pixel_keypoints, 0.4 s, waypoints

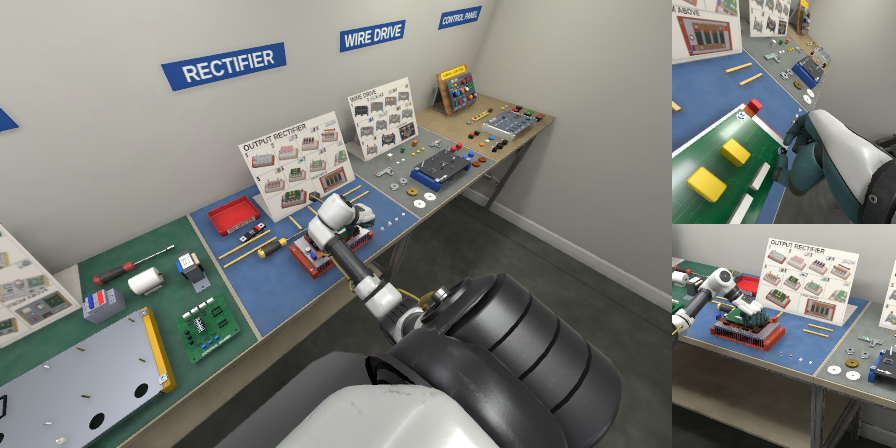R 69 14 814, 6 62 79, 64 -63 44, 6, tips 17 32 106, 18 62 108, 6 44 74, -10 40 66, -21 39 60. Base. Head -39 48. Camera 698, 0 -67 -75

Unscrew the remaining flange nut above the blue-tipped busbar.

R520469500518508502521502497t500502500i501493500m500500499r500500499l500500500 B500500500
